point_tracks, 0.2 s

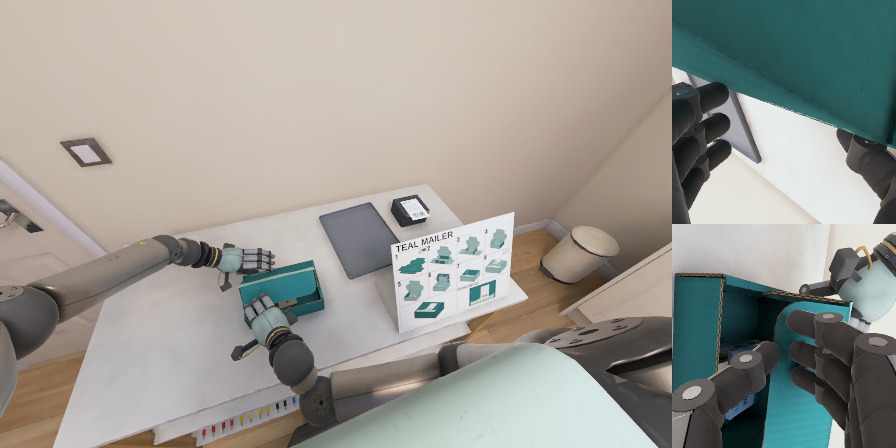R -207 228 666, -54 -16 82, -30 -88 -37, 5, tips 0 -12 145, 23 11 147, 0 11 146, -23 11 147. L -246 144 823, 69 29 66, -72 43 55, 76, tips 0 47 145, 23 -45 147, 0 -46 147, -23 -46 146. Base. Head -20 47. Camera 1599, 0 -68 -73
0: (273.0, 330.8, 0.568)
1: (259.8, 311.1, 0.671)
2: (255.9, 304.1, 0.662)
3: (0.000, -0.012, 0.145)
4: (0.023, 0.011, 0.147)
5: (0.000, 0.011, 0.146)
6: (-0.023, 0.011, 0.147)
10: (225.3, 259.2, 0.743)
11: (253.1, 270.8, 0.849)
12: (269.0, 261.4, 0.796)
13: (0.000, 0.047, 0.145)
14: (0.023, -0.045, 0.147)
15: (0.000, -0.046, 0.147)
16: (-0.023, -0.046, 0.146)
base: (0.000, 0.000, 0.000)
head: (-0.349, 0.820)

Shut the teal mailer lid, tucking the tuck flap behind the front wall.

0: (274.1, 331.0, 0.586)
1: (261.4, 312.1, 0.690)
2: (257.2, 304.6, 0.680)
3: (0.000, -0.014, 0.145)
5: (0.000, 0.011, 0.147)
10: (225.3, 259.1, 0.743)
11: (253.1, 270.8, 0.849)
12: (269.0, 261.3, 0.796)
13: (0.000, 0.048, 0.145)
14: (0.023, -0.047, 0.147)
15: (0.000, -0.045, 0.147)
